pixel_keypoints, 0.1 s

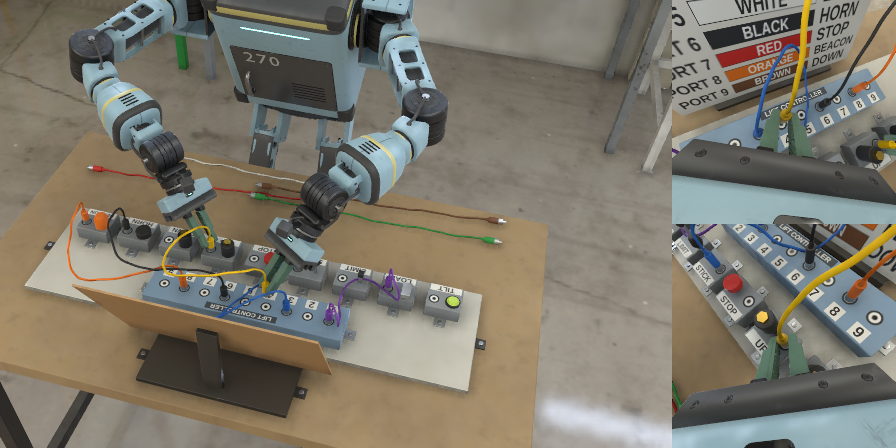R -275 33 1595, 42 87 24, -70 48 -52, 13. L -132 118 1457, -53 82 22, -65 -56 52, 13. Base. Camera 1234, 4 -71 -71

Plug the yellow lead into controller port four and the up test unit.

R346447500376516497368524501 L464515501430583499436594504 B500500500
